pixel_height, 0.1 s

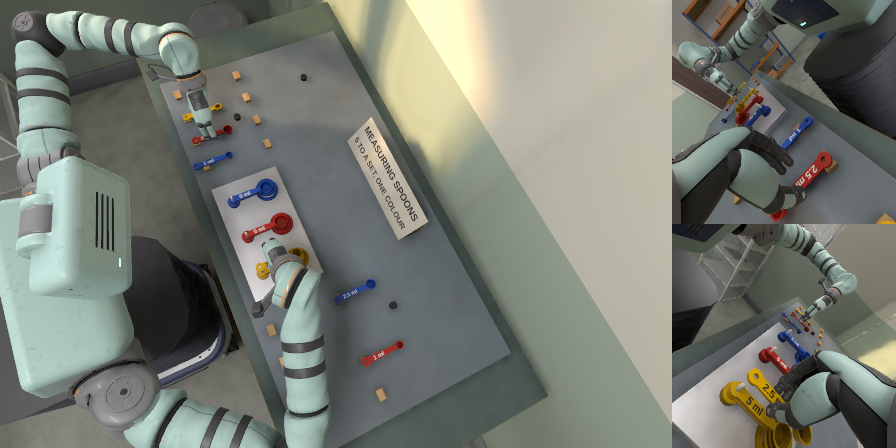R -70 807 161, 0 100 -1, -42 0 91, 9, tips 12 29 105, 18 51 105, 3 51 105. L -259 849 502, 0 100 0, -42 0 91, 25, tips 13 -21 104, 18 -58 106, 4 -58 105. Base. Camera 898, 7 95 29, 100 -8 0

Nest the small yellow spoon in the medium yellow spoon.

R275261087501499500491t501514495i500491497m500495498 L207130043500500500499t500501500i500500500m500501500 B500500500
